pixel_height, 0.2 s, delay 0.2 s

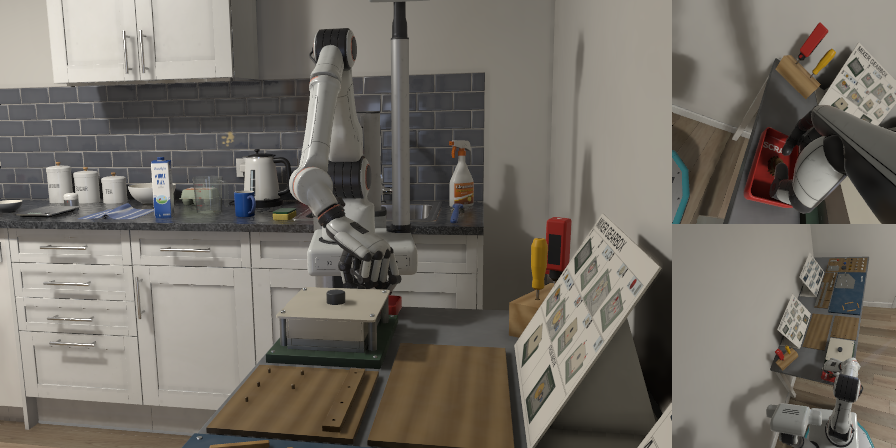R 67 436 1512, 0 100 -1, 89 0 -46, 8, tips 25 45 155, 25 85 157, 9 63 89, -15 60 80, -31 60 72. Base. Camera 471, 0 17 99, 100 2 0

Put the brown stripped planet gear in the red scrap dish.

R369264111500500500518t498489500i498514499m500499515r500497511l501497508 B500500500
